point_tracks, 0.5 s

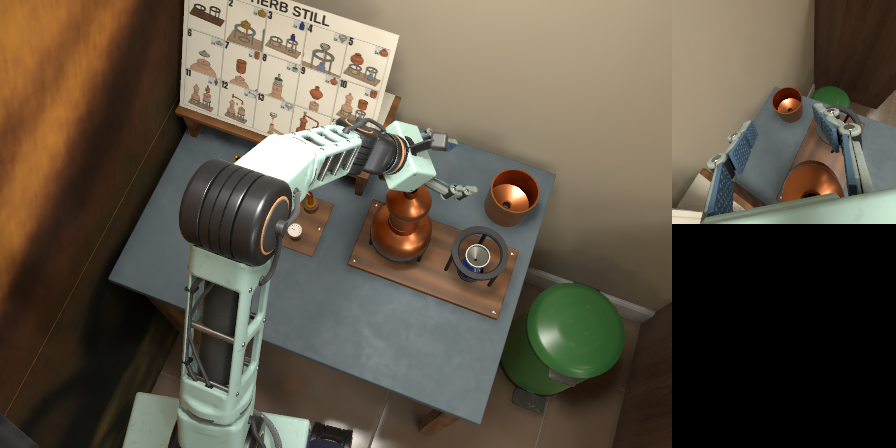R 211 -99 1228, 68 5 73, 30 89 -34, 82. Base. Camera 1416, 0 -36 -93
0: (414.3, 158.5, 1.140)
1: (445.1, 141.8, 1.245)
2: (466.0, 192.1, 1.210)
base: (0.000, 0.000, 0.000)

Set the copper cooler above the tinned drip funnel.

0: (454.2, 150.9, 1.240)
1: (486.1, 138.2, 1.346)
2: (496.0, 200.8, 1.300)
